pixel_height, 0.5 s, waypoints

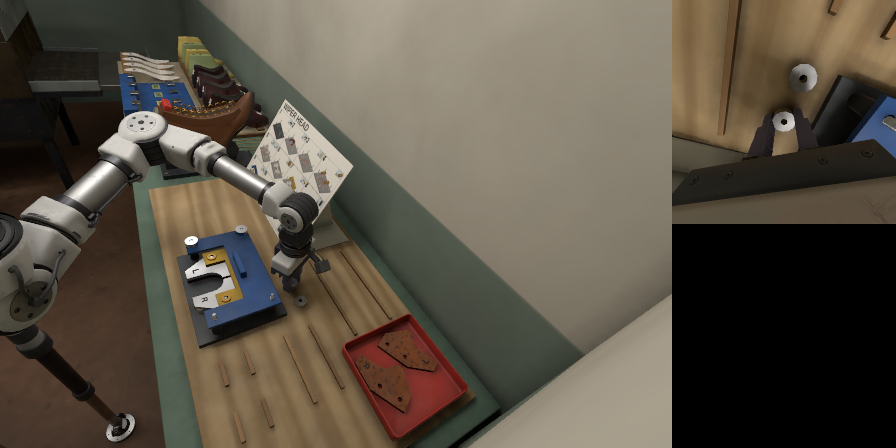R -17 621 488, 0 100 0, -48 0 -88, 27. Base. Camera 649, 10 65 76, 99 -15 0

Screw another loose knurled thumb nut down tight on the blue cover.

R284271085500442500473 B500500500
